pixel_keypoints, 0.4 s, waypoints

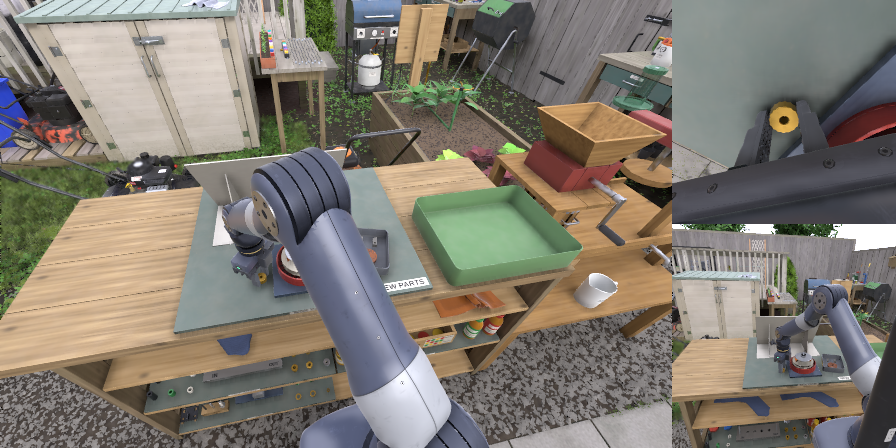R -205 143 800, 0 72 70, 41 -64 66, 29. Base. Camera 690, 0 -72 -70

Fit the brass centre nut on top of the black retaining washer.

R416516468424567483426559461 B500500500
